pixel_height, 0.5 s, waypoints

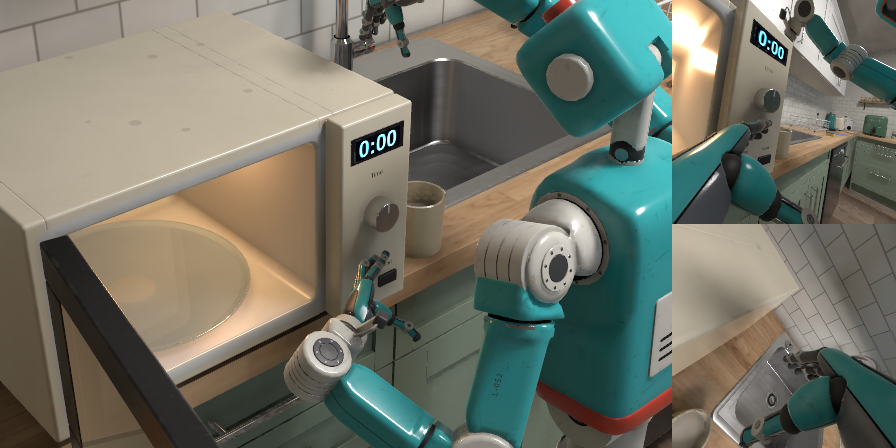R 66 547 1342, 0 100 0, -65 0 76, 63, tips 10 -8 81, 14 69 82, 3 70 83, -8 70 80, -19 69 68. L 87 751 1063, 87 26 43, 31 40 -86, 63, tips 10 24 69, 14 -89 70, 3 -88 71, -8 -88 68, -20 -83 55. Camera 847, 0 52 85, 100 -1 0

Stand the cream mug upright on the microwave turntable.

R384042300500500500500 L457296056519483466500t500500500i500500499m500500500r500500500l500499500
